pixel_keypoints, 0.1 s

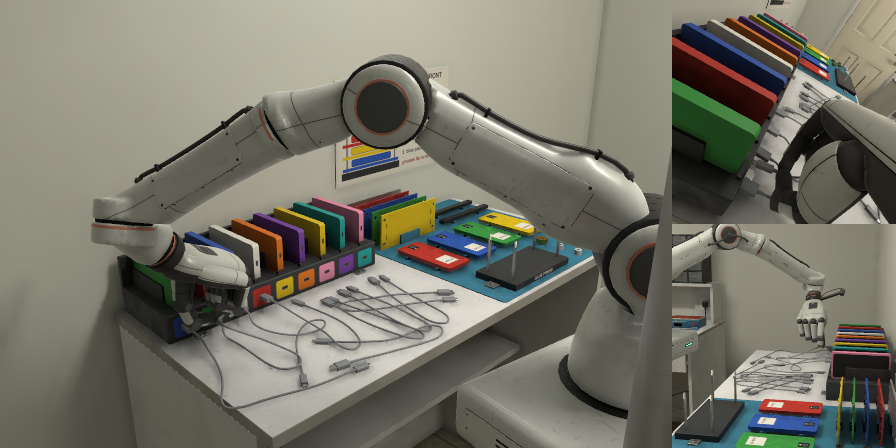R -214 174 1106, -1 88 48, 76 -30 58, 0, tips 24 57 155, 26 74 158, 9 64 88, -14 61 79, -31 60 72. Base. Camera 572, -2 -94 -34

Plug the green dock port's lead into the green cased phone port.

R371559504371648504381641504t502513493i503486491m500500500r500500500l501500500 B500500500
